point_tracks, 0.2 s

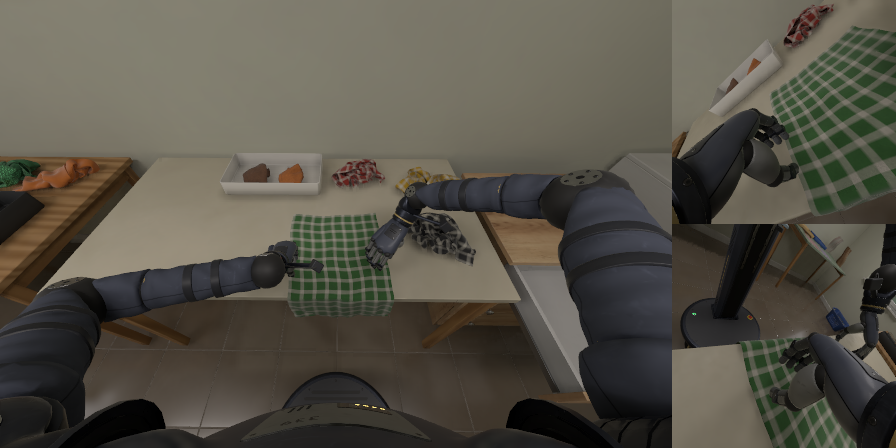R 151 114 693, -5 66 75, -70 51 -50, 40, tips 15 19 124, 21 74 126, 4 74 125, -13 75 122, -27 77 109. L -132 127 690, 0 59 81, 3 81 -59, 40, tips 15 -20 125, 21 -74 125, 4 -74 125, -13 -75 122, -27 -77 110. Base. Head 0 50. Camera 1473, 0 -64 -77
0: (393.1, 235.7, 0.603)
1: (389.5, 254.2, 0.707)
2: (377.9, 265.6, 0.678)
3: (0.015, 0.019, 0.124)
4: (0.021, 0.074, 0.126)
5: (0.004, 0.074, 0.125)
6: (-0.013, 0.075, 0.122)
7: (-0.027, 0.077, 0.109)
10: (285.1, 244.3, 0.593)
11: (291.2, 273.3, 0.672)
12: (292.8, 255.5, 0.707)
13: (0.015, -0.020, 0.125)
14: (0.021, -0.074, 0.125)
15: (0.004, -0.074, 0.125)
16: (-0.013, -0.075, 0.122)
17: (-0.027, -0.077, 0.110)
base: (0.000, 0.000, 0.000)
head: (-0.001, 0.875)

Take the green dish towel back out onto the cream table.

0: (391.9, 235.0, 0.607)
1: (387.8, 252.7, 0.713)
2: (378.5, 265.6, 0.681)
3: (0.015, 0.020, 0.124)
4: (0.021, 0.073, 0.126)
5: (0.004, 0.073, 0.125)
6: (-0.013, 0.074, 0.122)
7: (-0.028, 0.076, 0.109)
10: (285.4, 243.0, 0.597)
11: (291.4, 272.6, 0.675)
12: (293.0, 255.0, 0.711)
